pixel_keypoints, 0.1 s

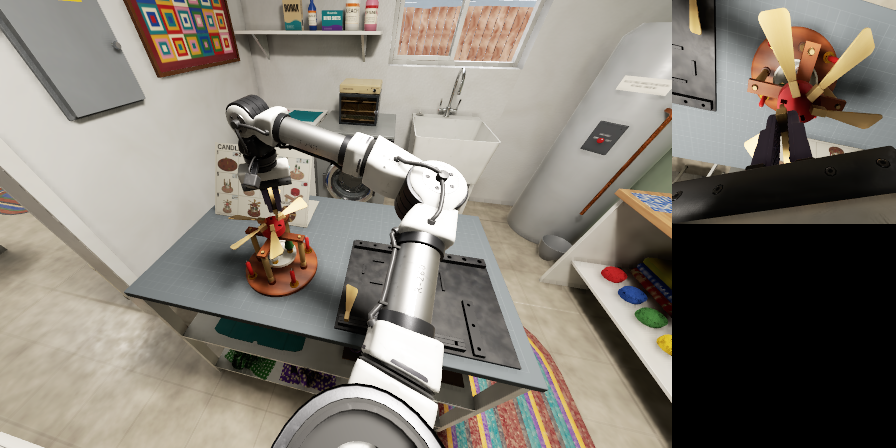R -161 -46 588, 3 72 70, -97 19 -16, 11. Base. Camera 1442, 0 -75 -66

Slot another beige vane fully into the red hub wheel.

R420409544435466540428468542
